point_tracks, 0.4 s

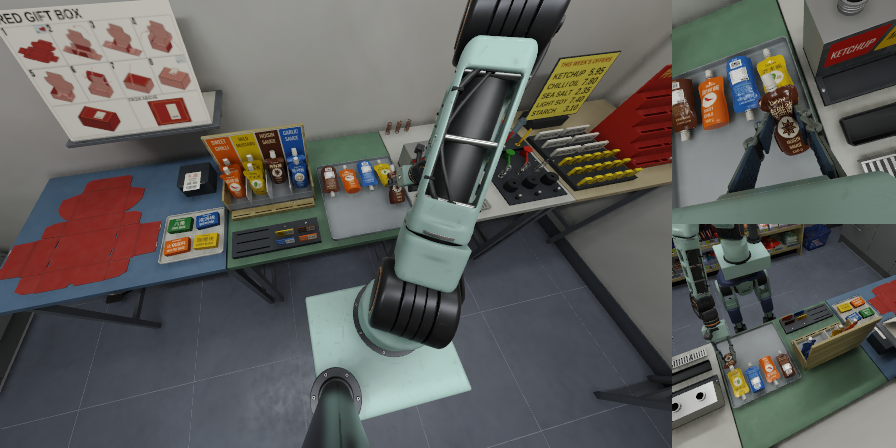R 237 -163 870, -9 -4 100, 99 -13 8, 37. Base. Camera 758, 0 -50 -87
0: (408.8, 175.9, 0.751)
1: (388.9, 182.0, 0.868)
2: (403.0, 180.3, 0.873)
base: (0.000, 0.000, 0.000)

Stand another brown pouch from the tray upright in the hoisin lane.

0: (411.5, 191.4, 0.747)
1: (390.6, 183.0, 0.852)
2: (404.8, 181.2, 0.857)
